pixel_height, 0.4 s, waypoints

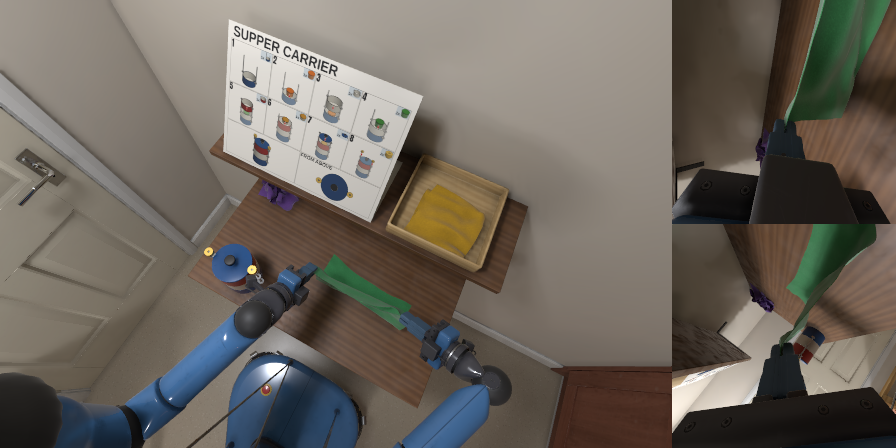R 190 839 107, -63 43 64, -20 71 -67, 2. L -53 839 233, 48 60 64, -28 80 -53, 2. Base. Camera 1037, 2 92 40, 100 -2 0

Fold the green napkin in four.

R397333163492491501501 L303284162494499504501 B500500500
